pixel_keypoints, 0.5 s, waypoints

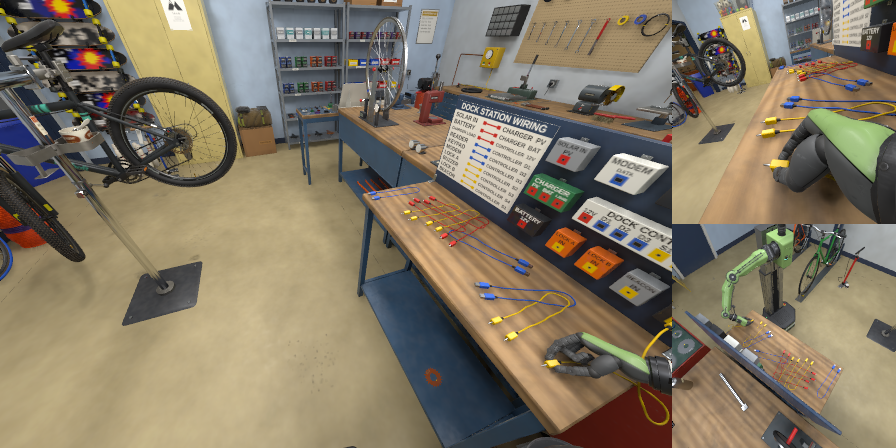R 518 326 528, -72 58 38, -11 -64 76, 2, tips 15 35 123, 16 58 124, 6 46 62, -10 44 55. Base. Head -8 39. Camera 602, 0 -77 -63

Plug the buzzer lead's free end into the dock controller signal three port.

R769611533710643540706634529t502513495i502486495m500500501r500500501 B500500500
